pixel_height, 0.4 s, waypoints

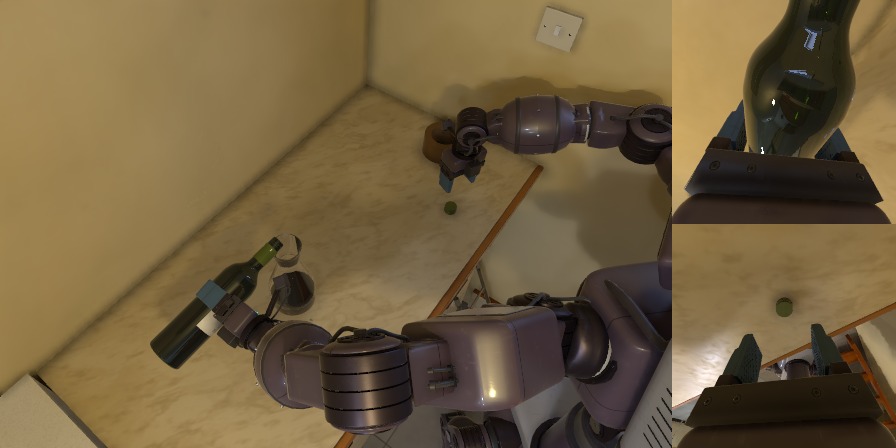R 291 942 840, 0 100 0, 89 0 47, 62. L -240 853 463, -76 3 65, 18 97 16, 72. Camera 1063, -1 80 60, 100 1 0

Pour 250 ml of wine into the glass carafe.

R456179121500498500500 L215296213497500503490
